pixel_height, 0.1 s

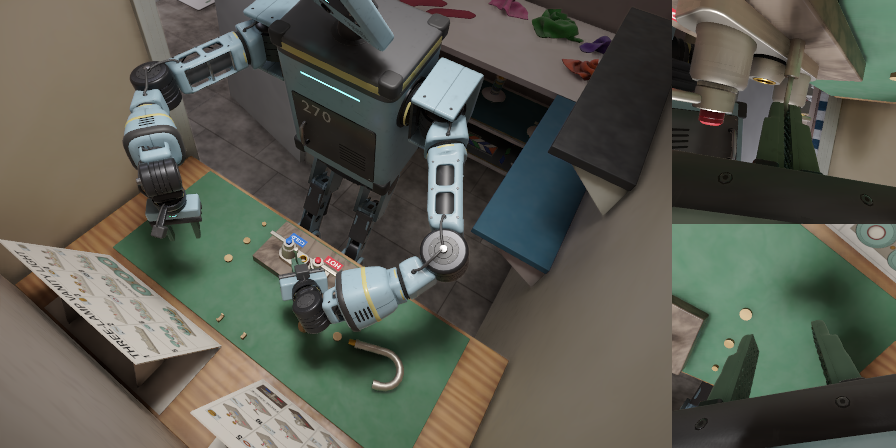R -311 860 564, 0 100 0, -98 0 -18, 50. L -36 945 542, -21 48 85, -97 -1 -24, 3. Base. Camera 1058, 6 81 58, 100 -7 0

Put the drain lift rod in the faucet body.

R184233199 L296265100500500500497 B500500500
